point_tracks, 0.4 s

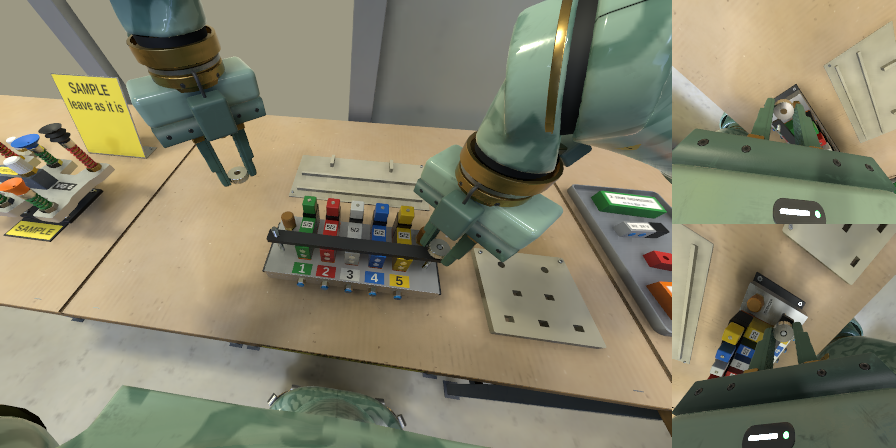R 139 30 300, 0 57 82, 59 66 -46, 26. L -140 -75 314, -1 57 82, 83 -46 33, 27. Base. Camera 365, 0 -58 -82
0: (489.9, 180.3, 0.202)
1: (425.8, 233.8, 0.311)
2: (453.4, 258.3, 0.289)
10: (190.4, 74.2, 0.216)
11: (251.1, 163.4, 0.322)
12: (218.7, 176.2, 0.307)
base: (0.000, 0.000, 0.000)

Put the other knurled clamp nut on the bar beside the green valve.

0: (489.8, 181.0, 0.202)
1: (433.3, 240.8, 0.305)
2: (445.3, 251.4, 0.296)
10: (226.7, 113.7, 0.188)
11: (269.8, 201.0, 0.290)
12: (256.7, 209.6, 0.282)
